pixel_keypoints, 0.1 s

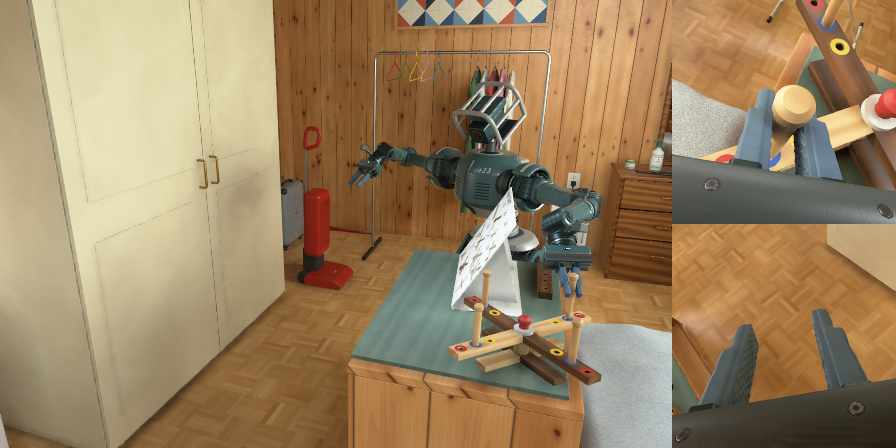R 81 -174 2198, -64 71 -30, -62 -24 75, 41. L 567 162 1237, -8 80 -59, -100 -2 10, 16. Base. Camera 1544, -1 -95 -31

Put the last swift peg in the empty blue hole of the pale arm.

L725538500728600500740599501 B500500500
